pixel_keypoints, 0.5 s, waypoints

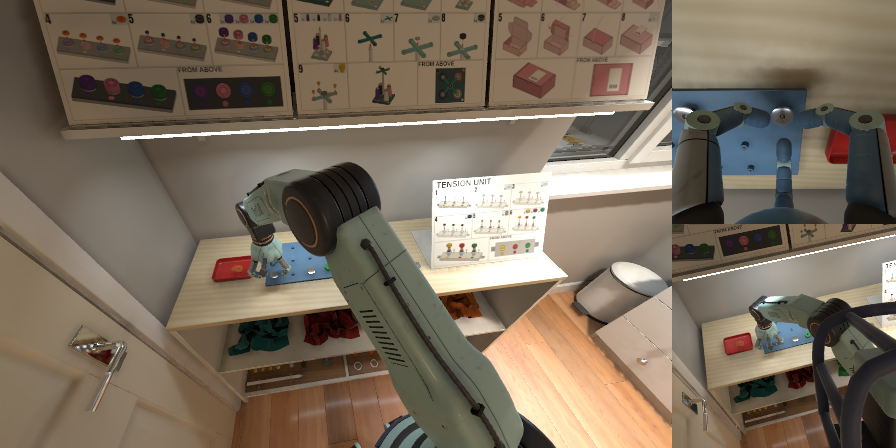R -205 154 770, 0 74 67, -93 -25 27, 33, tips 0 -25 133, 21 12 132, -21 12 132. Base. Head -25 42. Camera 666, 0 -74 -67

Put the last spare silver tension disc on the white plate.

R430536509445577508430567511t500498500i502501500m498501500 B500501500
